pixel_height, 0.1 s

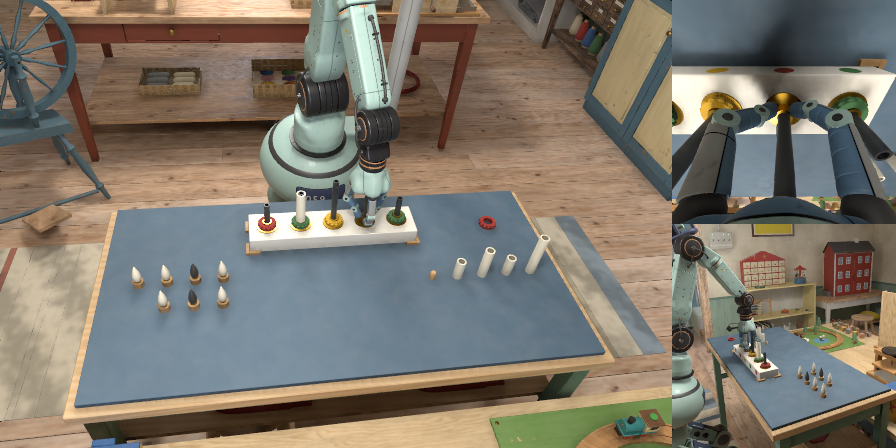R 124 843 920, 0 100 0, 93 0 -37, 16, tips 0 -16 146, 14 8 145, -14 7 146. Base. Camera 913, 4 69 72, 100 -6 0

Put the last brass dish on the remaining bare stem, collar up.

R364214070499498500502t500498500i502502500m498500500
